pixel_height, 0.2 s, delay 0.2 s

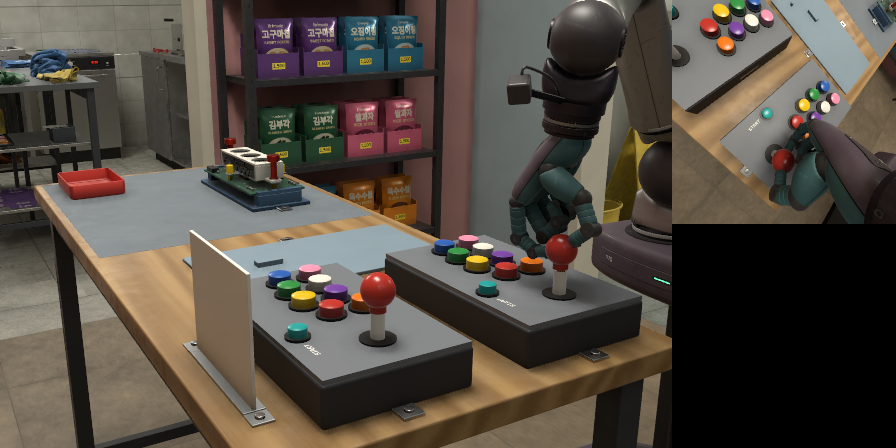R 252 273 813, 31 87 -39, -55 50 67, 17, tips 17 24 106, 17 68 108, 7 45 63, -10 42 56, -22 42 51. Camera 363, 0 28 96, 100 1 0

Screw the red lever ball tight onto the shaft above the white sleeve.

R564256090500598500485t500511497i502487494m500500500r500500501l501499501
